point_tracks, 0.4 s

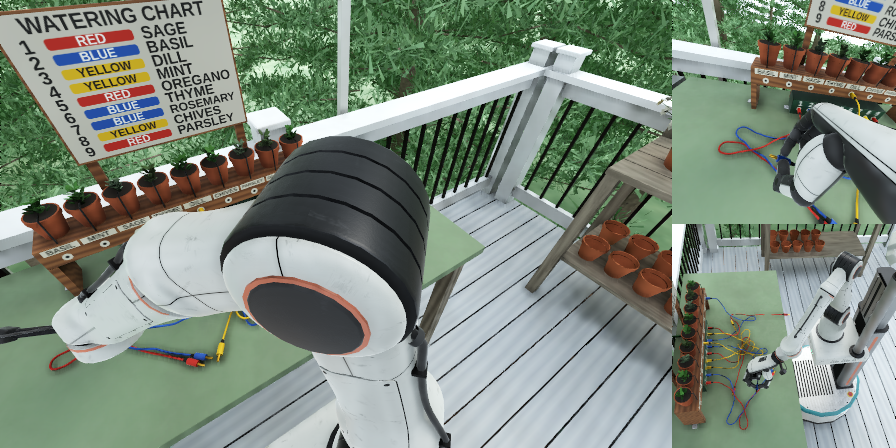R -464 226 652, -38 73 57, -25 -67 70, 0, tips 22 49 156, 26 77 158, 9 64 89, -14 62 79, -31 60 71. Base. Head -33 44. Camera 721, 0 -72 -69
0: (110.0, 297.4, 0.584)
1: (110.2, 336.4, 0.645)
2: (112.6, 327.5, 0.660)
3: (0.022, 0.049, 0.156)
4: (0.026, 0.077, 0.158)
5: (0.009, 0.064, 0.089)
6: (-0.014, 0.062, 0.079)
7: (-0.031, 0.060, 0.071)
base: (0.000, 0.000, 0.000)
head: (-0.571, 0.766)

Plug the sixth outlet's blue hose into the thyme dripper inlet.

0: (109.3, 297.9, 0.584)
1: (109.6, 336.8, 0.645)
2: (112.0, 328.0, 0.659)
3: (0.025, 0.060, 0.151)
4: (0.028, 0.067, 0.152)
6: (-0.015, 0.061, 0.079)
7: (-0.031, 0.060, 0.072)
base: (0.001, -0.107, 0.000)
